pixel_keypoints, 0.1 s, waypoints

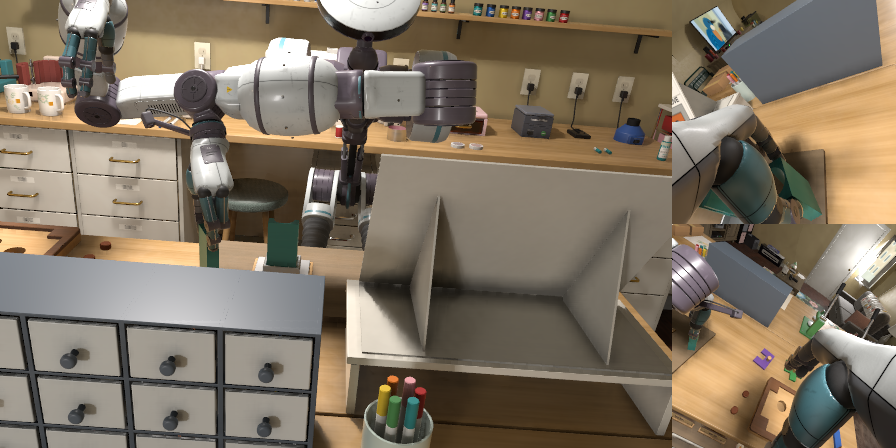R -477 -283 1131, -8 91 40, -3 40 -92, 119, tips 21 -13 152, 30 130 154, 6 130 155. L -231 17 1030, -8 92 39, -45 -39 81, 30, tips 22 -22 153, 22 -92 154, 9 -54 86. Base. Camera 554, 8 -91 -40

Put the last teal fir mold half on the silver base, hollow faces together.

L371419499370507494375518506t502472494i504527493m500500497 B500500500
